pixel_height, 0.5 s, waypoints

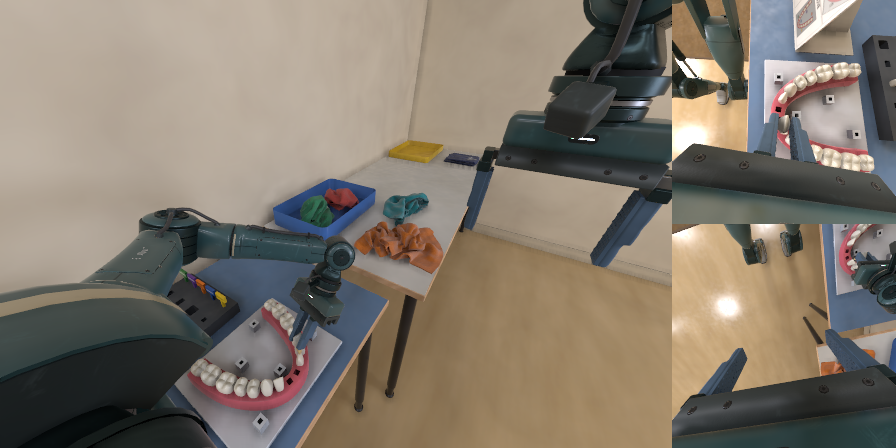R 219 152 230, 0 100 0, -82 0 58, 110. L -81 488 323, -41 83 -39, -69 0 72, 17. Base. Camera 645, 0 52 85, 100 0 0

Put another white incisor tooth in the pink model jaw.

R530232493 L301338157500500500496 B500500500
